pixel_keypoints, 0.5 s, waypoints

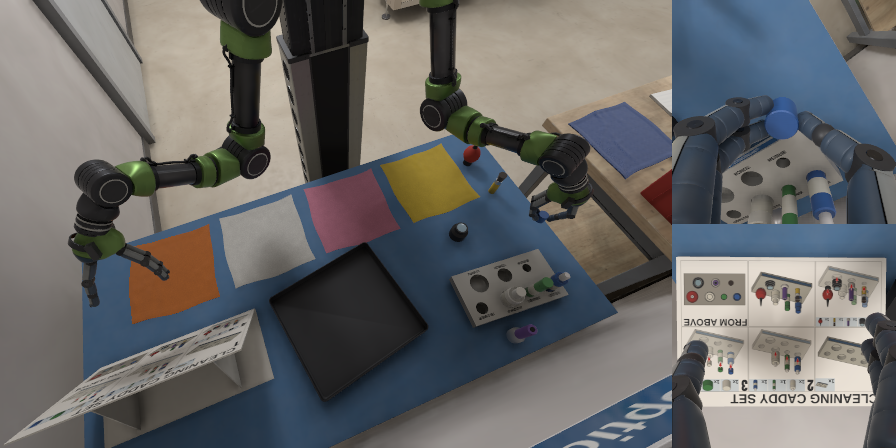R -457 137 713, 23 84 49, 90 -38 23, 126, tips 0 -75 146, 12 74 147, -12 74 147. L 585 -24 908, 3 47 88, 92 33 -22, 18, tips 0 18 145, 12 -17 147, -12 -17 146. Base. Camera 1738, -3 -47 -88

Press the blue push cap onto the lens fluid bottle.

R262525500 L758466394731505409721501407t500493498i500505499m500507498 B500500500
